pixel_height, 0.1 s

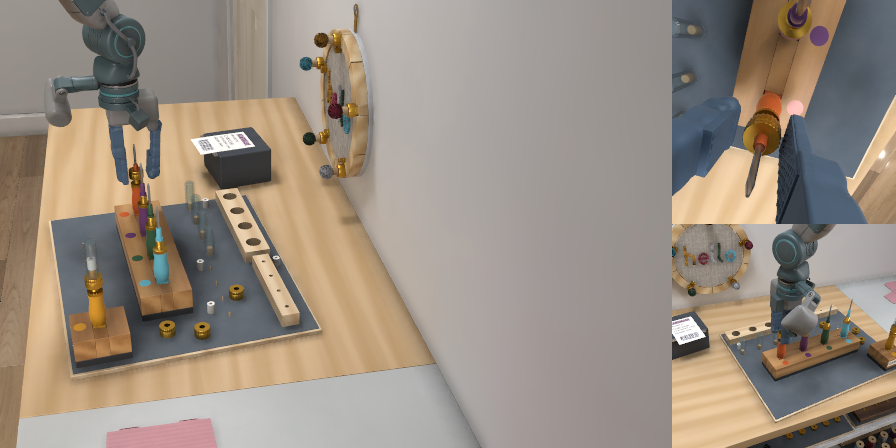R -335 689 1322, 0 100 0, -94 0 -34, 33. Base. Camera 822, 2 51 86, 100 -4 0

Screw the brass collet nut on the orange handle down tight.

R128176133500443500500 B500500500
